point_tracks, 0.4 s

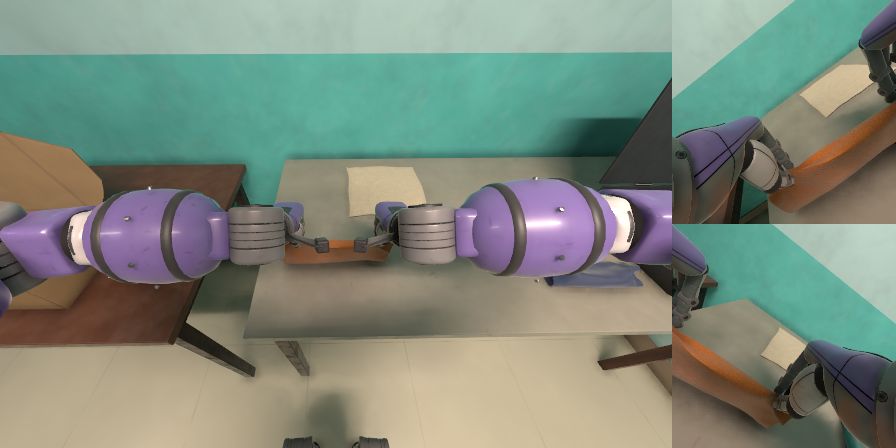R 100 31 509, 0 55 84, 0 -84 55, 1, tips 14 35 124, 21 51 126, 4 52 126, -13 47 122. L -86 33 508, 0 55 83, 0 83 -55, 2, tips 14 -35 125, 21 -53 126, 4 -51 126, -13 -47 122. Base. Head 0 49. Camera 520, 0 -66 -75
0: (390.3, 204.1, 0.408)
1: (379.7, 240.9, 0.503)
2: (378.7, 232.8, 0.514)
3: (0.014, 0.035, 0.124)
4: (0.021, 0.051, 0.126)
5: (0.004, 0.052, 0.126)
6: (-0.013, 0.047, 0.122)
10: (287.8, 204.6, 0.408)
11: (296.7, 241.6, 0.502)
12: (297.6, 233.2, 0.514)
13: (0.014, -0.035, 0.125)
14: (0.021, -0.053, 0.126)
15: (0.004, -0.051, 0.126)
16: (-0.013, -0.047, 0.122)
base: (0.000, 0.000, 0.000)
head: (0.001, 0.852)

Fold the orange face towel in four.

0: (393.5, 226.0, 0.394)
1: (381.5, 256.2, 0.493)
2: (380.6, 247.8, 0.503)
3: (0.018, 0.065, 0.111)
4: (0.019, 0.033, 0.117)
5: (0.005, 0.043, 0.121)
10: (287.1, 226.7, 0.392)
11: (296.8, 256.5, 0.492)
12: (297.5, 248.1, 0.502)
13: (0.019, -0.068, 0.110)
14: (0.019, -0.034, 0.118)
15: (0.005, -0.043, 0.121)
